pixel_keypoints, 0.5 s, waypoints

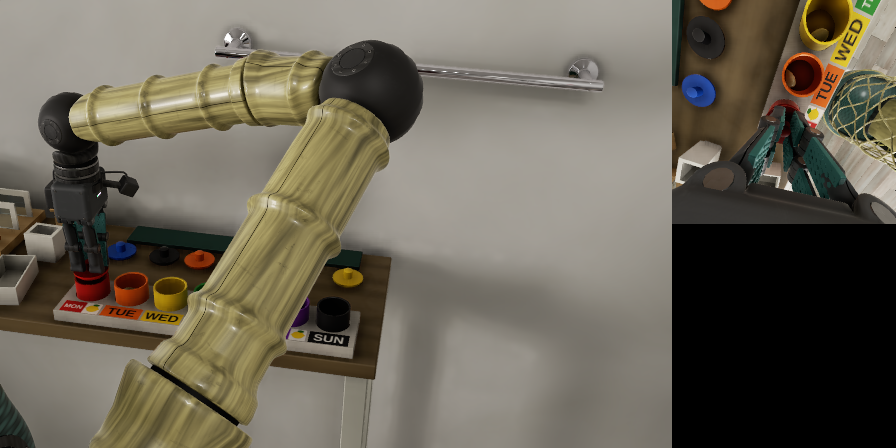R -393 55 1154, -5 87 49, -7 49 -87, 10. Camera 714, 5 -87 -49

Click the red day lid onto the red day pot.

R246460505258554501253564509
